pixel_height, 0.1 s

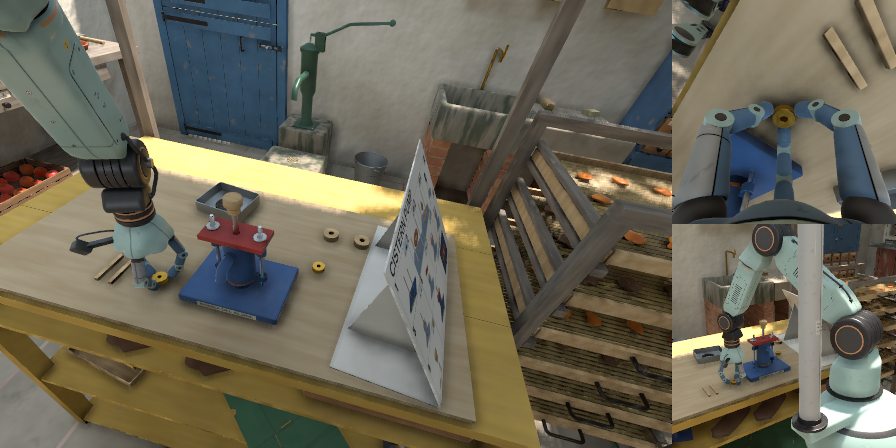R -300 515 419, 1 100 -1, -5 1 100, 29, tips 0 -23 146, 19 11 146, -20 12 145. Base. Camera 547, 7 63 77, 99 -11 0

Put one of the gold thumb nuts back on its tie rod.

R158276028500500500496t500504501i498499501m499500501 B500500500
